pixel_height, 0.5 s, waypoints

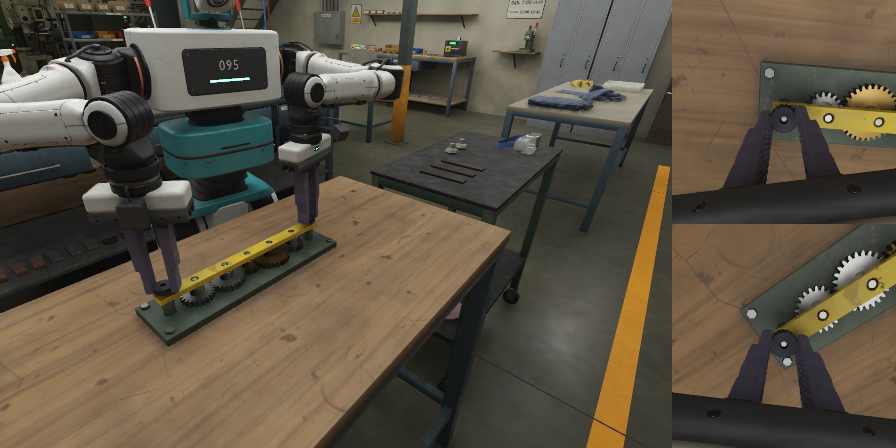R -270 368 473, 0 100 0, 99 0 12, 27. L -55 367 722, 1 100 0, -46 0 -89, 27. Base. Camera 443, 1 48 88, 100 -2 0

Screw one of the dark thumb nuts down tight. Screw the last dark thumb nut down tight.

R162282076500617500493 L307213076501623500493 B500500500
